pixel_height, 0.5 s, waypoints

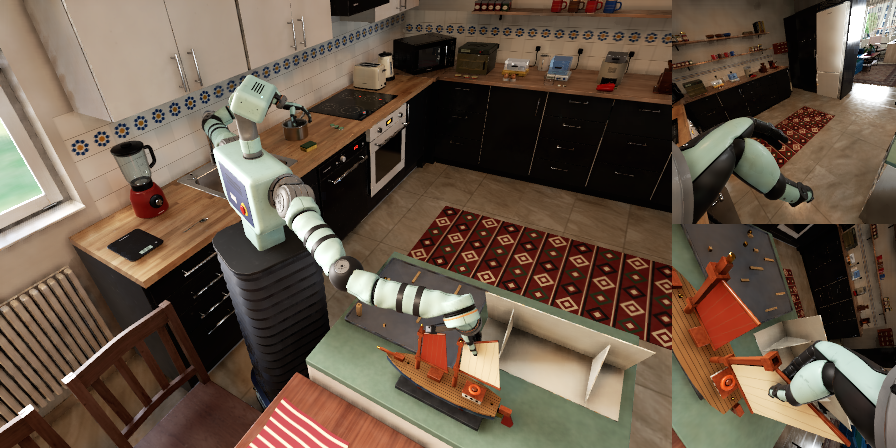R 294 884 644, 22 92 -33, 42 21 88, 0, tips 13 32 105, 14 42 103, 4 41 102. L -204 684 1768, 32 82 -47, -83 0 -56, 62, tips 13 -2 105, 20 -77 106, 5 -77 106. Base. Camera 1164, -4 58 81, 100 7 0

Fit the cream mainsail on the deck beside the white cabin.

R474350271500499500500t501519492i502489495m500495497 L302121479500500500501t500500500i500500500m500500500 B500500500
